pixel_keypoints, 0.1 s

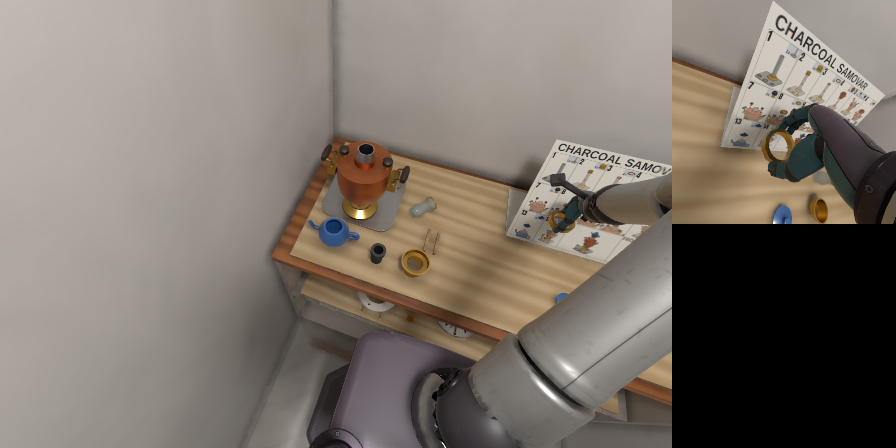R 587 -9 799, 0 51 86, 69 -62 37, 52, tips 15 13 125, 24 80 126, 6 80 125, -10 43 56, -22 42 51. Base. Camera 857, 0 -51 -86

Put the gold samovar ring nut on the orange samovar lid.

R759450500720503503730482496t502523496i499489499m500488497r500500500l500500500 B500532500
